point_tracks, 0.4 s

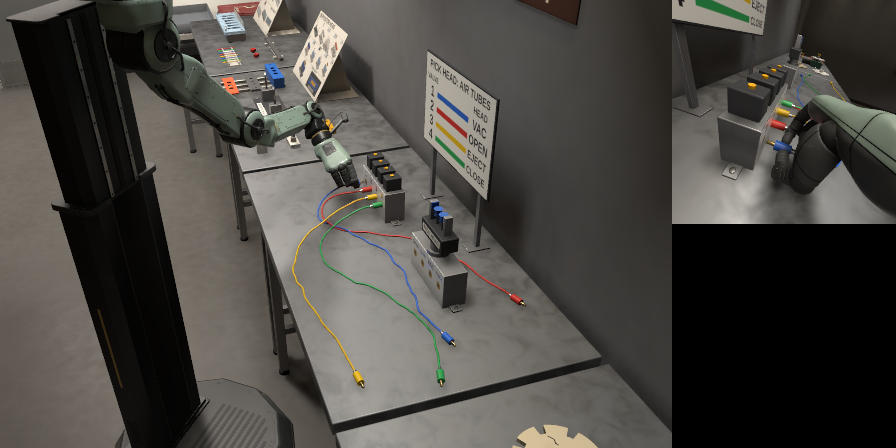R 57 -113 1951, 42 80 42, 21 37 -91, 3, tips 23 39 129, 25 69 131, 8 54 77, -14 51 68. Base. Camera 1862, -4 -85 -53
0: (337.1, 152.5, 1.900)
1: (352.9, 184.8, 1.961)
2: (354.7, 187.2, 1.940)
3: (0.023, 0.039, 0.129)
4: (0.025, 0.069, 0.131)
5: (0.008, 0.054, 0.077)
6: (-0.014, 0.051, 0.068)
base: (0.000, 0.000, 0.000)

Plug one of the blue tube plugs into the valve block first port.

0: (339.4, 152.2, 1.901)
1: (355.2, 184.6, 1.961)
2: (356.8, 186.7, 1.943)
3: (0.024, 0.044, 0.127)
4: (0.026, 0.064, 0.128)
6: (-0.013, 0.052, 0.068)
